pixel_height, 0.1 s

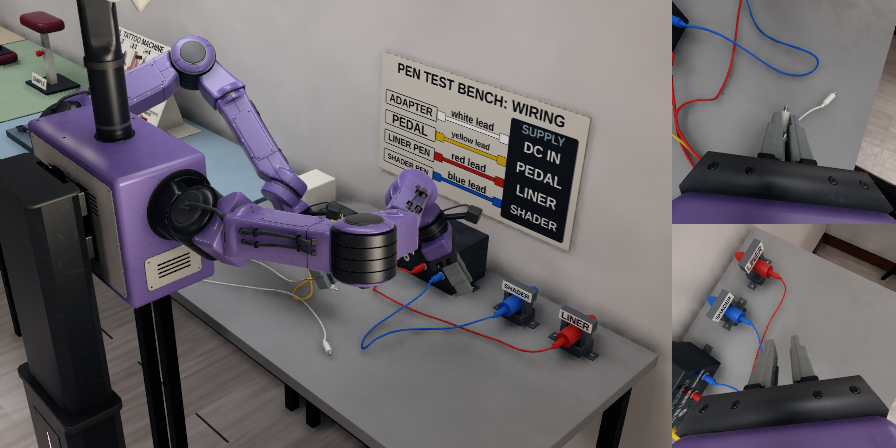R 241 855 1290, 51 86 -6, -12 0 -99, 21. L -17 934 1417, 41 86 -29, -58 0 -81, 11. Base. Camera 1023, 0 49 87, 100 0 0

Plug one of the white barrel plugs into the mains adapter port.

R462282168500500500500 L313258089500467501489 B500500500
